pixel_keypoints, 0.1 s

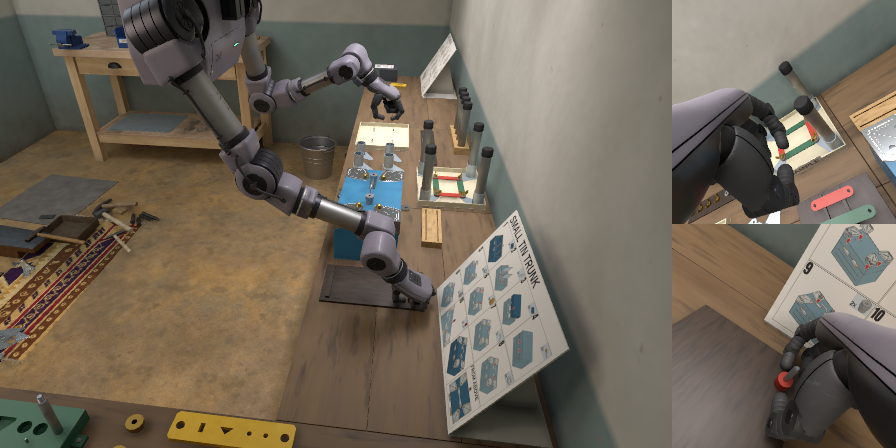R 193 203 1184, -4 73 68, 100 5 -1, 15, tips 16 25 108, 23 67 109, 5 44 74, -11 40 66, -27 38 59. L 168 -338 1502, 5 84 54, -100 1 7, 7, tips 15 -31 108, 22 -62 109, 5 -43 74, -11 -40 66, -27 -38 59. Base. Camera 1623, 0 -84 -55

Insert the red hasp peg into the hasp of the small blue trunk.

R581570500568616500578617500t500503500i500497500m500500500r500500500l500500500 L551289500545344500555344500t500499500i500500500m500500500r500500499l500500500 B500500500
